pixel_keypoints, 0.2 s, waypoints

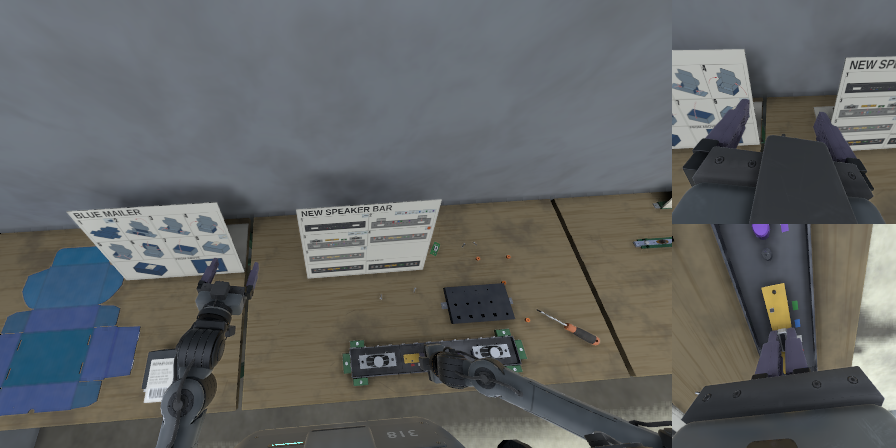R 297 446 804, 0 37 93, 7 93 -37, 11. L -266 113 639, 0 -65 76, 99 13 11, 94. Base. Head -4 68. Camera 946, 0 -38 -93

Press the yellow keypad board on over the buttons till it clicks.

R600706516586692511587703516 L382624499420566499376559499 B500500500
